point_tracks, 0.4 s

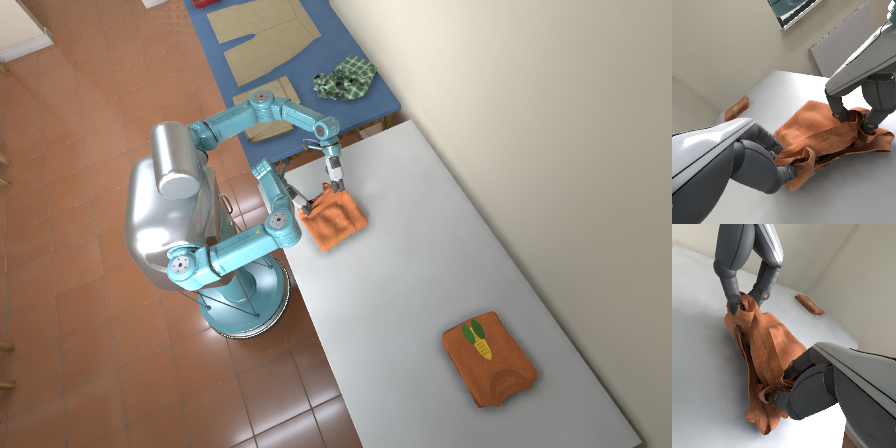R -115 -57 1496, 24 40 88, 69 56 -45, 0, tips 17 39 123, 21 55 125, 5 55 123. L -3 -136 1472, 4 54 84, -34 -79 52, 0, tips 17 -43 123, 21 -58 126, 3 -54 124. Base. Camera 2118, -12 -45 -88
0: (293.8, 192.9, 1.390)
1: (302.7, 206.4, 1.501)
2: (306.2, 209.4, 1.492)
3: (0.017, 0.039, 0.123)
4: (0.021, 0.055, 0.125)
5: (0.005, 0.055, 0.123)
10: (332.8, 164.7, 1.370)
11: (333.4, 184.2, 1.477)
12: (335.2, 188.2, 1.466)
13: (0.017, -0.043, 0.123)
14: (0.021, -0.058, 0.126)
15: (0.003, -0.054, 0.124)
base: (0.000, 0.000, 0.000)

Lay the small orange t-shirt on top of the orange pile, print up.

0: (292.1, 191.5, 1.392)
1: (301.2, 205.1, 1.503)
2: (304.7, 208.0, 1.494)
3: (0.015, 0.038, 0.122)
4: (0.021, 0.058, 0.124)
5: (0.004, 0.061, 0.124)
10: (332.8, 164.7, 1.370)
11: (333.3, 184.1, 1.476)
12: (335.2, 188.1, 1.466)
13: (0.020, -0.075, 0.105)
14: (0.019, -0.030, 0.112)
15: (0.004, -0.045, 0.119)
